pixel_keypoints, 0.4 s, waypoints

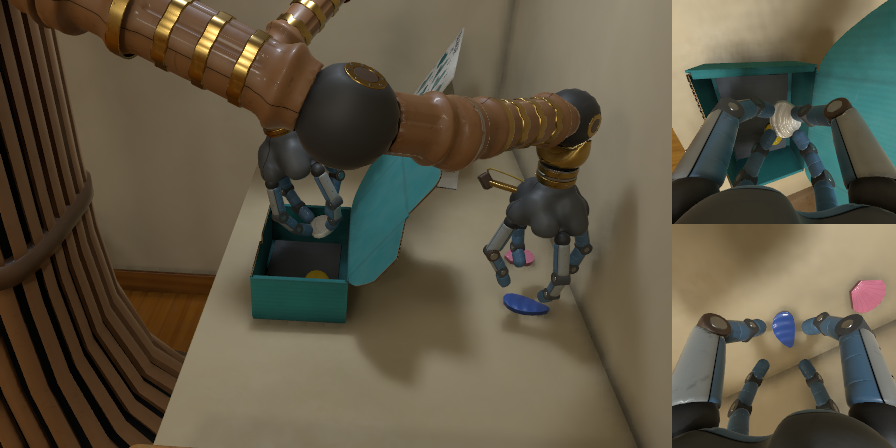R 330 86 1046, -3 85 53, 99 -6 15, 76, tips 0 -48 179, 48 0 179, 0 48 179, -47 0 179. L -32 -11 1115, 32 81 49, 70 -55 45, 37, tips 0 27 177, 32 0 179, 1 -29 178, -31 1 178. Base. Camera 689, 3 -85 -53

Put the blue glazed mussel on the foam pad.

R708483500666578500721570501t500500500i500500500m500500500r501500500 L456444529490515523474534529t500494497i486500494m499510496r513499494 B500500500
